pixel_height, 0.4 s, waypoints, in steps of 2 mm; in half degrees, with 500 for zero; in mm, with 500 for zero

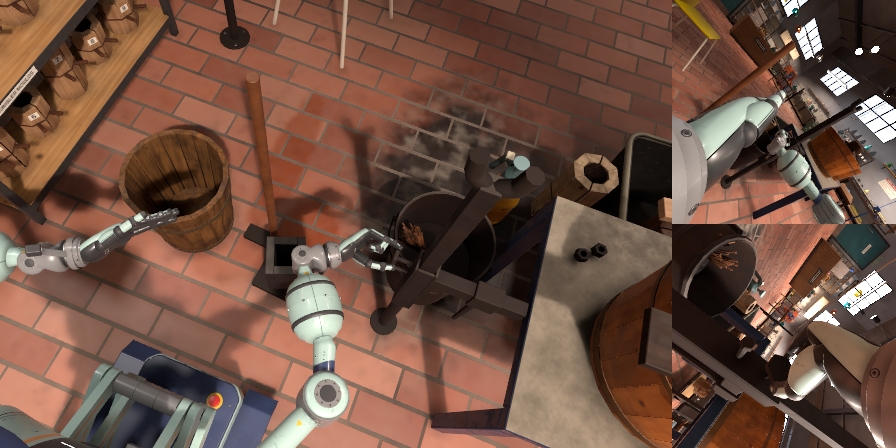R 213 1081 376, 92 -5 -38, 38 10 92, 23, tips 16 21 124, 14 75 125, 6 44 68, -10 41 60. L -309 919 310, 89 0 -45, -45 -3 -89, 28, tips 55 -104 75, 26 -140 101, 5 -154 102, -18 -145 97. Camera 1719, 6 92 39, 100 -7 0

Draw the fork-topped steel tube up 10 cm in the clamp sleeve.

R392256319492500501485t501530490i505469490m500500496r500501497 L149255400500500500501t500500500i501498497m500500500r500500500
